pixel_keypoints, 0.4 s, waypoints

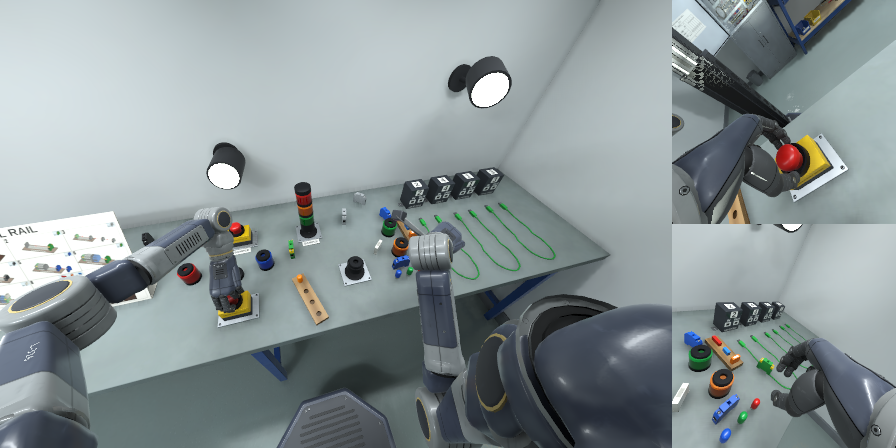R 271 56 638, 7 39 92, 78 -60 20, 28, tips 15 26 124, 24 68 125, 7 69 125, -10 40 66, -21 39 59. L -309 214 655, 0 68 73, -20 -72 67, 43, tips 16 -18 124, 24 -75 125, 6 -75 126, -10 -43 56, -22 -42 51. Base. Camera 1518, 0 -68 -73

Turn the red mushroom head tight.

R609504499589535501598521498t500500500i500500499m500500500r500500500l500500500 L378577500386599489402618512t500501500i500499500m500499500r500503507l501503506 B500500500
